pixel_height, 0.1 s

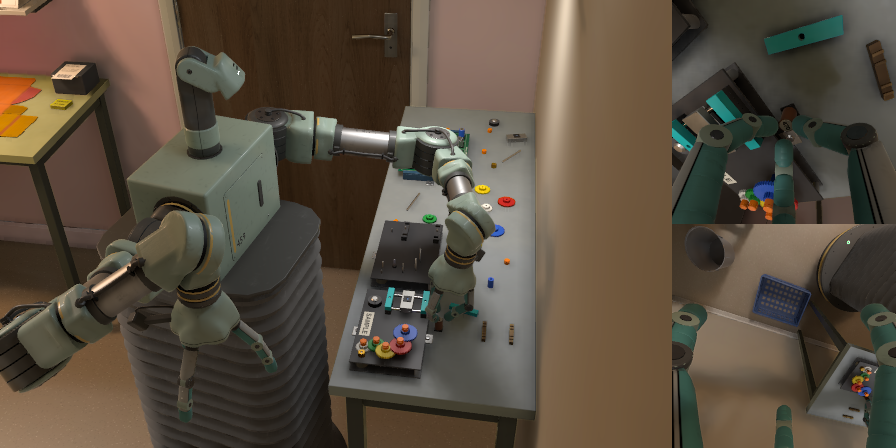R -214 844 804, 0 100 0, 38 0 92, 142, tips 0 -82 147, 71 41 147, -71 41 147. L 168 1119 1213, -20 98 4, 96 21 -21, 16, tips 0 17 145, 13 -8 145, -14 -8 145. Base. Camera 1164, -3 59 81, 100 4 0

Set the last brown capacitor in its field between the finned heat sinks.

R214371321500500500500t500500500 L439317030500500500505t500502502i503498502m497498502 B500500500
